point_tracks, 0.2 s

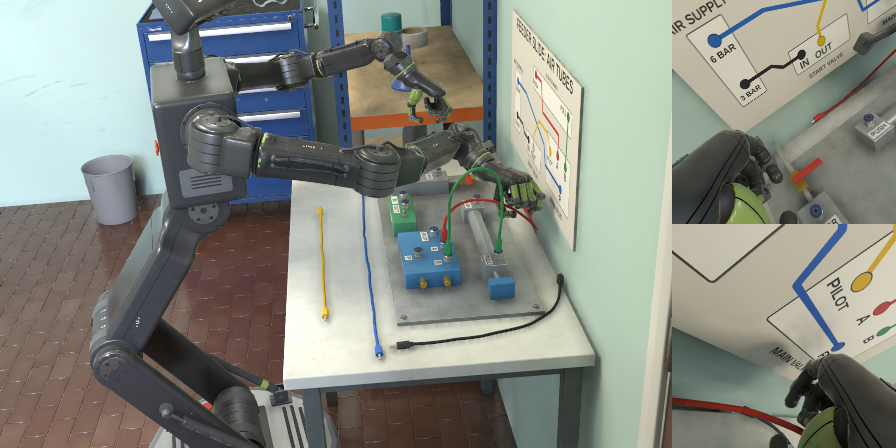R 401 -13 1871, 23 97 1, 76 -17 -62, 16, tips 17 25 107, 17 68 108, 7 44 74, -10 40 66, -21 39 59. L 235 -250 2192, 4 96 26, -99 0 17, 16, tips 17 -25 106, 17 -69 108, 6 -43 74, -10 -41 66, -22 -39 60. Base. Camera 1802, -8 -89 -46
0: (509.3, 162.6, 1.870)
1: (514.5, 218.6, 1.882)
2: (529.3, 215.7, 1.859)
3: (0.017, 0.025, 0.107)
4: (0.017, 0.068, 0.108)
5: (0.007, 0.044, 0.074)
6: (-0.010, 0.040, 0.066)
7: (-0.021, 0.039, 0.059)
10: (427.8, 75.7, 2.161)
11: (421.4, 123.9, 2.195)
12: (435.6, 123.7, 2.189)
13: (0.017, -0.025, 0.106)
14: (0.017, -0.069, 0.108)
15: (0.006, -0.043, 0.074)
16: (-0.010, -0.041, 0.066)
17: (-0.022, -0.039, 0.060)
base: (0.000, 0.000, 0.000)

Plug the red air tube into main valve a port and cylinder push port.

0: (510.2, 166.4, 1.870)
1: (515.4, 222.3, 1.882)
2: (530.3, 219.4, 1.859)
3: (0.018, 0.025, 0.107)
6: (-0.010, 0.040, 0.065)
10: (427.8, 75.6, 2.161)
11: (421.3, 123.9, 2.195)
12: (435.6, 123.7, 2.189)
16: (-0.010, -0.040, 0.065)
17: (-0.021, -0.039, 0.060)
